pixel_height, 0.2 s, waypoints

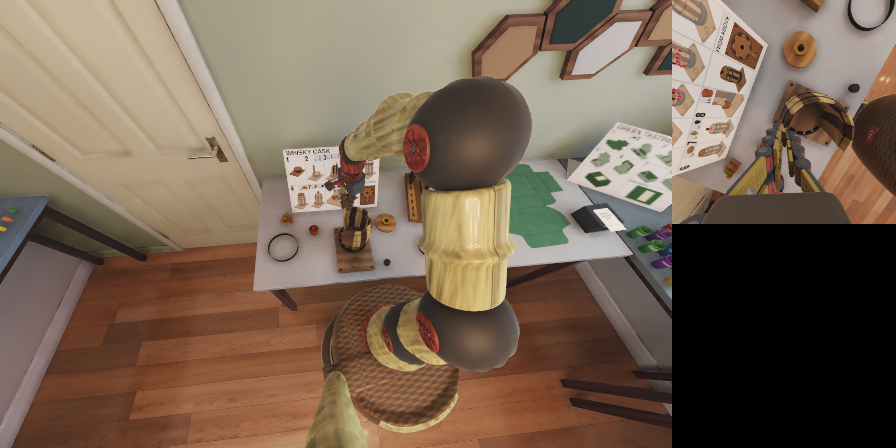R 48 713 490, -1 100 1, 52 2 -85, 6. Base. Camera 945, 0 87 50, 100 0 0

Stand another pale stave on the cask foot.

R348208215499500499494 B500500500
